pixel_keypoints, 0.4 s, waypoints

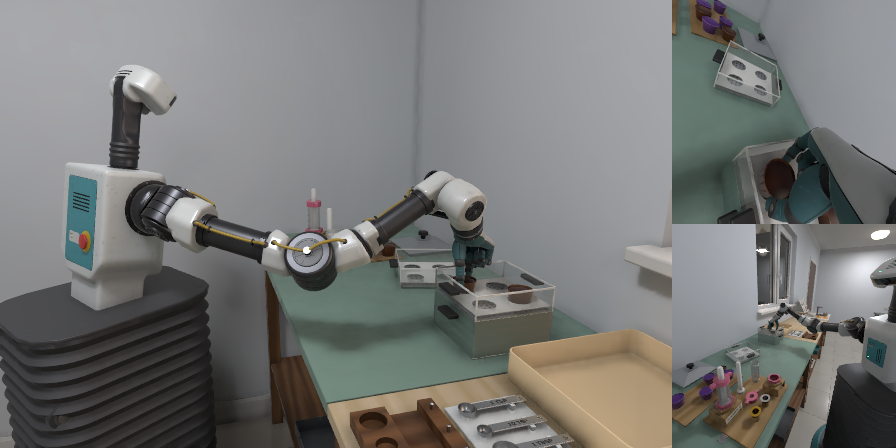R 288 122 1114, 1 97 25, 50 -22 84, 30, tips 15 15 124, 15 77 125, 6 45 62, -10 43 56, -22 42 51. Base. Camera 521, -1 -97 -25

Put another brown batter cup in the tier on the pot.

R630503501623587498630574503t500495500i500505500m500500501r500499500l500500500 B500500500
